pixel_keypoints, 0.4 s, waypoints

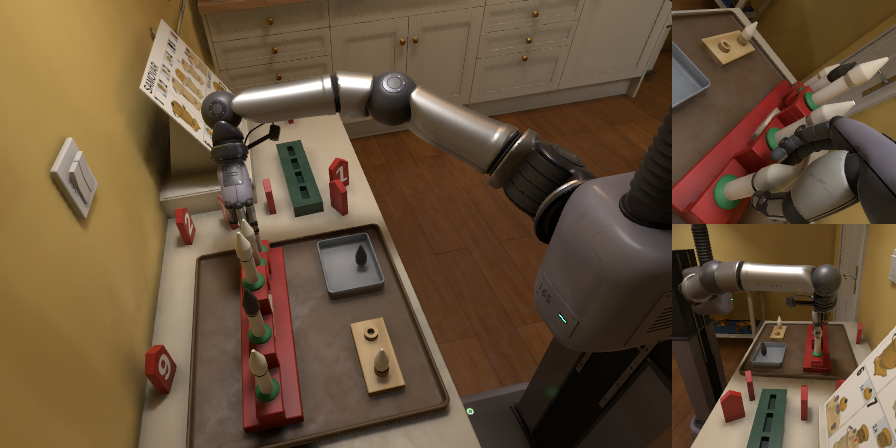R -157 -4 787, 7 73 68, 16 67 -73, 30, tips 13 18 105, 20 61 105, 5 60 105, -8 33 55. Base. Camera 666, -6 -73 -68

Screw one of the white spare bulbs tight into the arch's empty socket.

R400417501415487493415505507t500507500i500492500m500493500r500500500 B500500501
